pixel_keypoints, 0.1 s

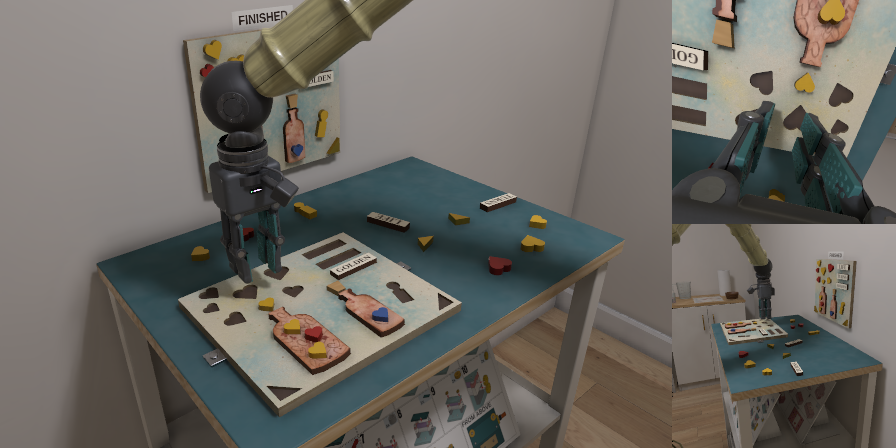R -115 50 787, 2 88 48, -83 28 -48, 33. Base. Camera 477, -2 -88 -47

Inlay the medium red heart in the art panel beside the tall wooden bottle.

R406415547435518546393537542 B500500500
